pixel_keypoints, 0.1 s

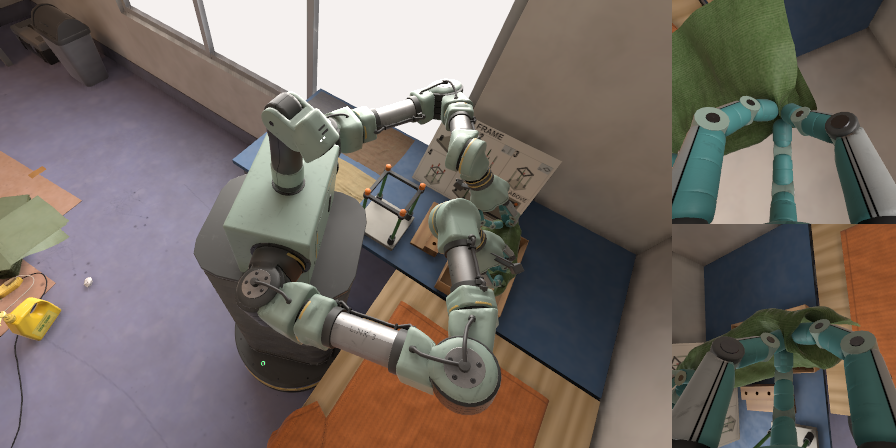R 380 109 798, 65 49 58, -75 51 42, 5, tips 0 -3 144, 14 8 144, -10 6 144. L 430 -8 874, 62 60 51, 35 -78 51, 5, tips 0 6 145, 13 -7 144, -9 -7 144. Base. Camera 1875, 7 -53 -85

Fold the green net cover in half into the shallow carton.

R641534502665566504658571500t500502499i498499499m502499499 L649448501668490499667499504t500495498i498501499m503504498
